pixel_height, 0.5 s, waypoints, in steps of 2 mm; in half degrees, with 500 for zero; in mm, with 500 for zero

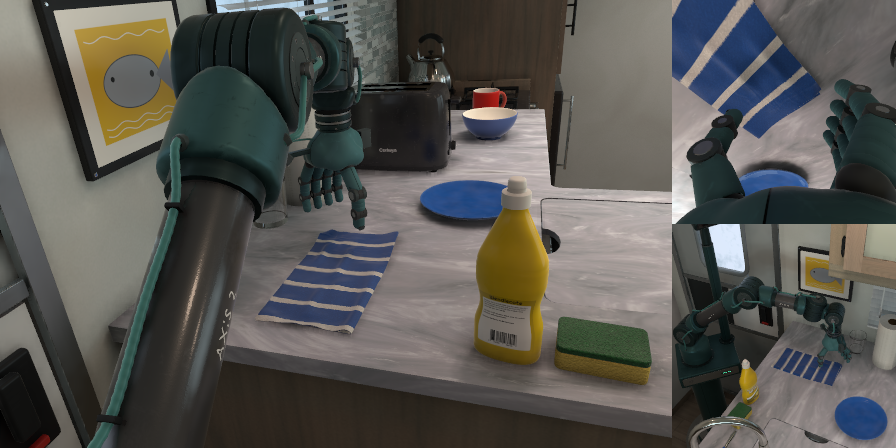R -22 353 841, -1 100 2, -52 -2 85, 101, tips 0 -59 145, 35 60 147, 12 60 147, -12 60 147, -35 59 147. Camera 1331, -3 41 91, 100 8 0

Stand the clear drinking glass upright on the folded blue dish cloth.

R331197497511465498499t500501499i500499499m500498501r500498500l500499500
